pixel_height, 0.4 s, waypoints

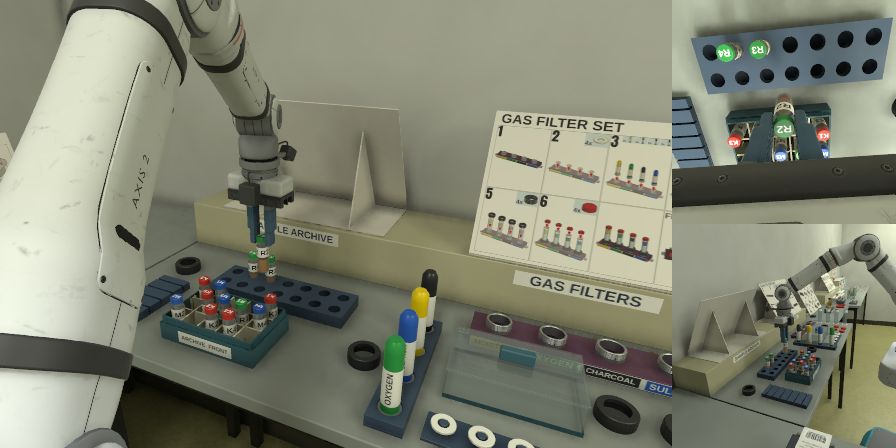R -129 332 754, 0 100 1, 91 0 -41, 21. Camera 486, 1 37 93, 100 -3 0

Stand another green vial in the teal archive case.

R233246157500500500479
